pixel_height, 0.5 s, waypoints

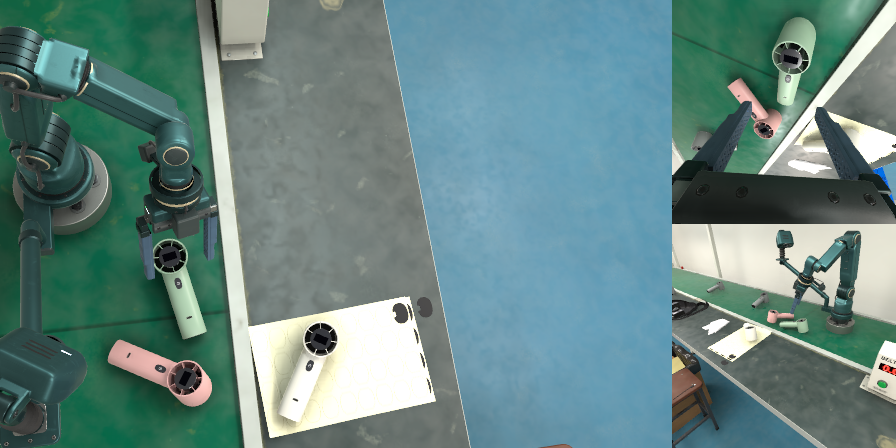R -67 1122 329, 1 93 -37, 90 15 40, 80. Camera 1260, 14 93 33, 99 -14 0

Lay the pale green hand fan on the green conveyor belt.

R178255153501500501500
